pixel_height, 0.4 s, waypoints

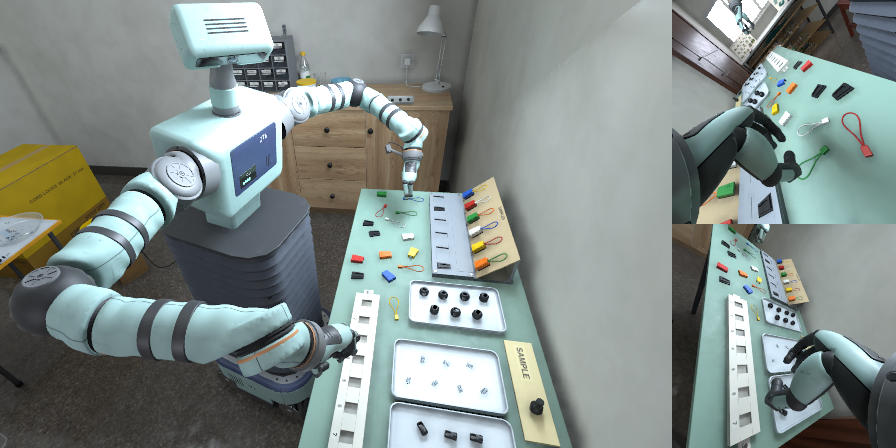R -33 525 300, 1 100 0, 82 -1 57, 15, tips 14 20 91, 14 59 91, 5 36 62. L 187 622 914, -1 100 -6, 13 6 99, 8, tips 14 -24 90, 15 -54 91, 5 -36 62. Base. Camera 688, -4 62 79, 100 6 0

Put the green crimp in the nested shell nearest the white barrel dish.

R336362163500500500501t500499500m500500500 L402203040497499500499t500499500i500500501m500500500 B500500500
